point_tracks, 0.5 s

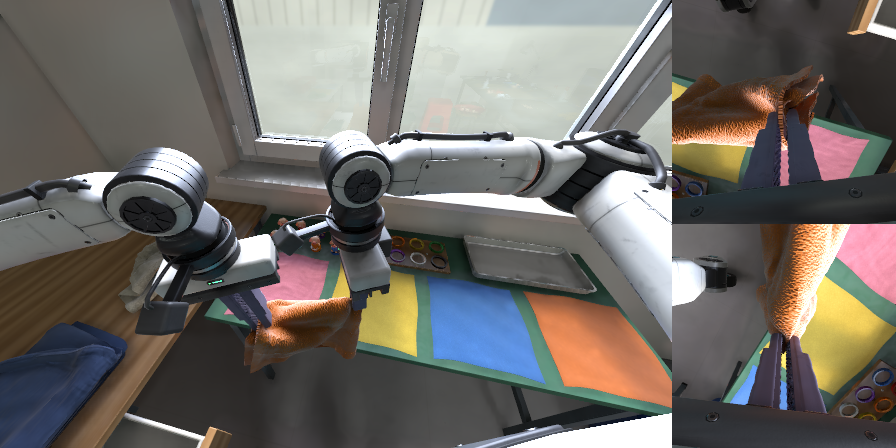R 39 134 400, 9 73 68, -21 -65 73, 7. L -126 159 373, 10 72 68, -97 22 -9, 8. Base. Head -12 42. Camera 1369, 0 -74 -67
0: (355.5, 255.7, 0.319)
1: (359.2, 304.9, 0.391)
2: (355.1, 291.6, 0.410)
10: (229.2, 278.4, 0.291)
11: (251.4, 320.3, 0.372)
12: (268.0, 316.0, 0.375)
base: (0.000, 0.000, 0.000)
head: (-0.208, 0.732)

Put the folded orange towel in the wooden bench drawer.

0: (355.6, 256.0, 0.318)
1: (359.2, 304.7, 0.391)
2: (355.2, 292.2, 0.409)
10: (229.0, 278.5, 0.291)
11: (251.4, 320.4, 0.372)
12: (267.7, 316.2, 0.374)
base: (0.002, 0.000, 0.296)
head: (-0.206, 0.731)
